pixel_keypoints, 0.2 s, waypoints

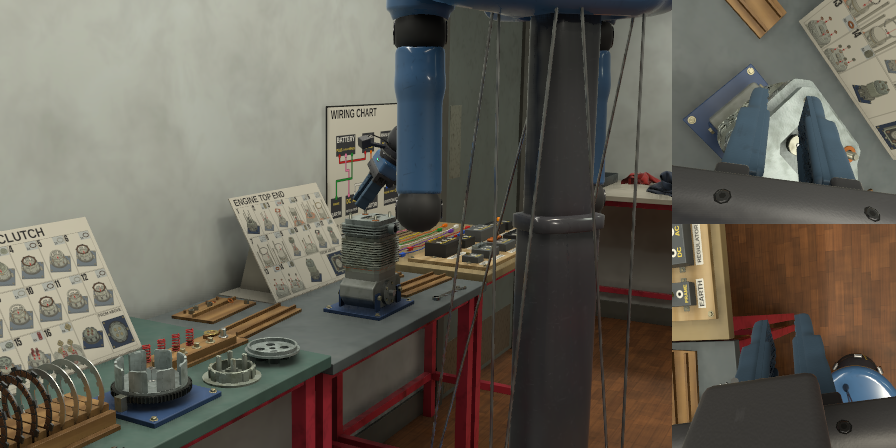R 615 -101 2324, 6 76 65, 89 25 -38, 17. L 61 -57 2070, -55 78 29, -14 -43 89, 25. Base. Camera 1349, 0 -99 -17

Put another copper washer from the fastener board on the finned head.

R728390500 L538404503510461501517474503 B500500500
